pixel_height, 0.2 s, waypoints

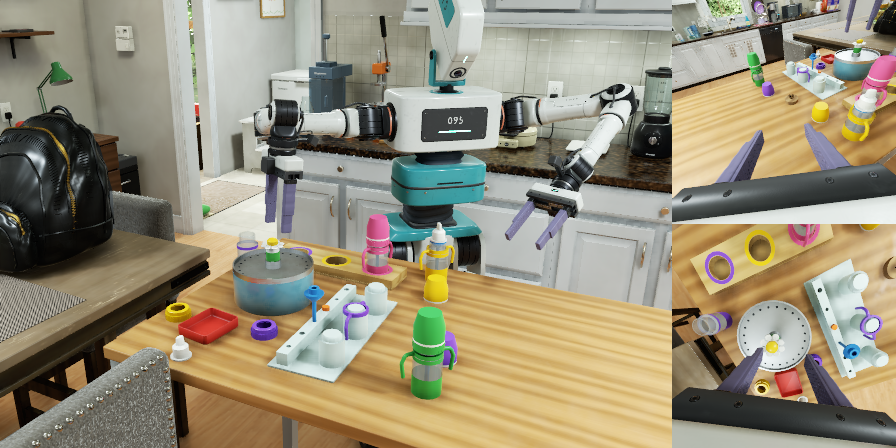R -138 506 1434, -8 99 -6, 51 -1 -86, 76. L 464 560 1467, -64 53 -56, -66 0 75, 75. Base. Camera 715, 0 33 94, 100 0 0

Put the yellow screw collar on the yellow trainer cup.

R250230196494495510500 L524238156 B500500500
